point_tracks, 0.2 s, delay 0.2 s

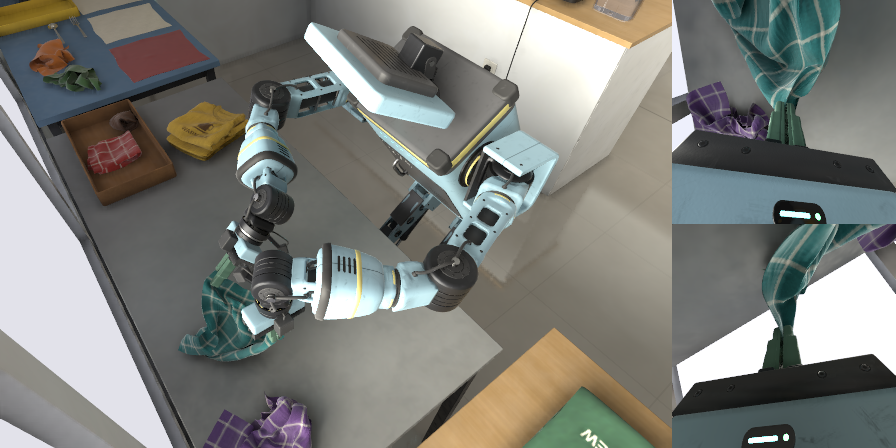R -260 121 959, -61 77 18, 43 51 -75, 2. L -125 225 900, -9 65 75, 80 -40 45, 2. Base. Camera 954, 0 -65 -76
0: (247.1, 236.1, 0.937)
1: (214.5, 275.5, 0.968)
2: (216.8, 281.6, 0.951)
10: (273.0, 302.9, 0.810)
11: (278.4, 330.5, 0.905)
12: (269.1, 336.0, 0.895)
base: (0.000, 0.000, 0.000)

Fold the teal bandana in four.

0: (237.0, 212.0, 0.905)
1: (211.8, 256.4, 0.946)
2: (212.8, 262.1, 0.927)
10: (291.9, 276.9, 0.793)
11: (291.4, 307.0, 0.889)
12: (282.8, 313.6, 0.876)
